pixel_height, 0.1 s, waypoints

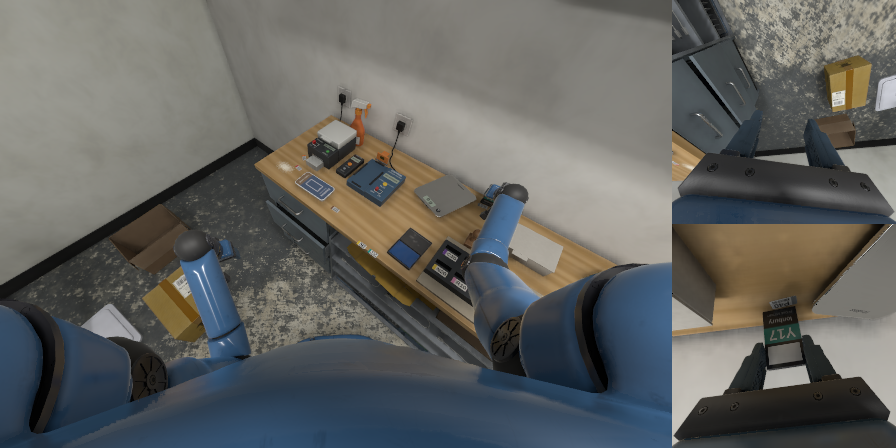R 638 694 579, 41 70 59, -82 0 57, 51. L -362 686 304, -12 95 27, -92 0 -39, 59. Base. Camera 765, 0 84 54, 100 0 0

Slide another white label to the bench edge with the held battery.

R494196067499499501493 L226257079 B499500500
